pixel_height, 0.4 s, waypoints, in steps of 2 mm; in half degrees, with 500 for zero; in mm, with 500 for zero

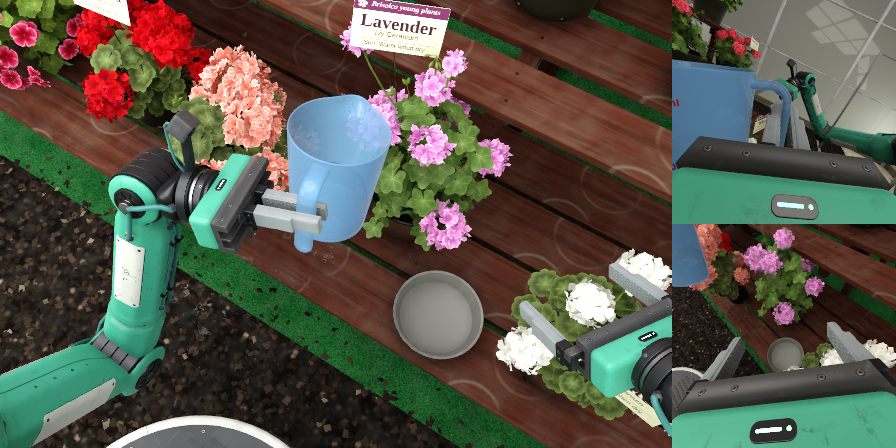R 281 602 174, -29 60 75, 92 -3 38, 110. L -22 530 240, 95 -17 -28, -32 -27 -91, 10. Camera 1348, 0 92 40, 100 0 0

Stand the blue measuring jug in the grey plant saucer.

R574293373500500500500 L399300351519490495491
